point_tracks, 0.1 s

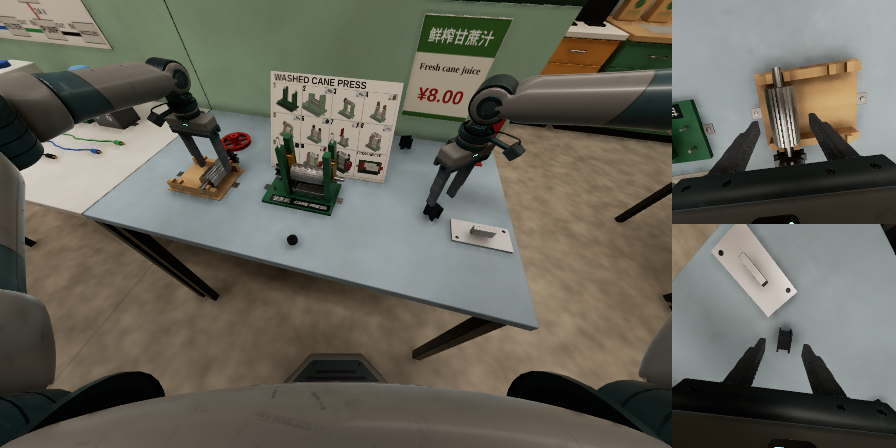R 296 -77 628, 0 60 80, -89 36 -27, 63. L -402 -195 741, 0 61 79, -97 -21 16, 85. Base. Head 0 52. Camera 1379, 0 -61 -80
0: (459.7, 160.0, 0.532)
1: (451.7, 190.7, 0.639)
2: (429.1, 200.3, 0.617)
10: (195.8, 130.0, 0.646)
11: (199.7, 161.4, 0.749)
12: (227.7, 166.6, 0.733)
base: (0.000, 0.000, 0.000)
head: (-0.001, 0.916)

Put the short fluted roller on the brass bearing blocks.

0: (459.8, 160.0, 0.532)
1: (451.8, 190.8, 0.639)
2: (429.1, 200.3, 0.616)
10: (199.8, 137.8, 0.666)
11: (203.2, 167.3, 0.769)
12: (230.5, 172.5, 0.753)
